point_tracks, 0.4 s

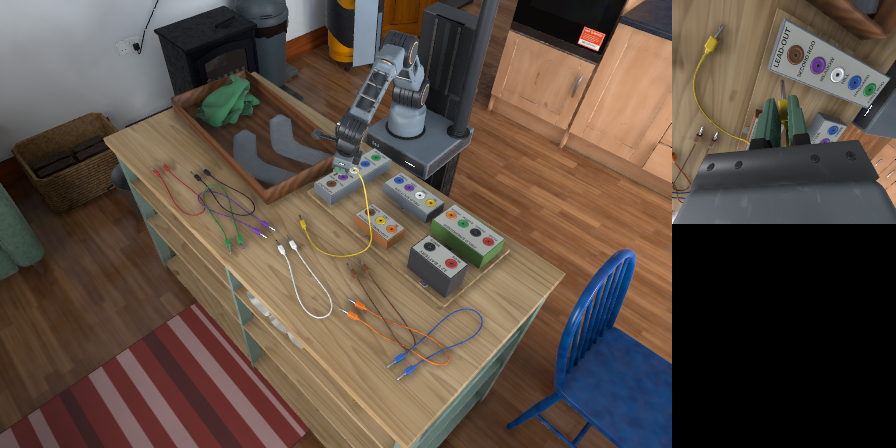R 16 -176 1474, -16 45 88, 28 -83 47, 13. Base. Camera 1171, 1 -67 -74
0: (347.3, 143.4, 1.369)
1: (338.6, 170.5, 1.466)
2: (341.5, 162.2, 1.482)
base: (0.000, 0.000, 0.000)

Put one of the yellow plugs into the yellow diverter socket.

0: (366.9, 129.8, 1.364)
1: (364.1, 165.0, 1.442)
2: (365.2, 161.0, 1.456)
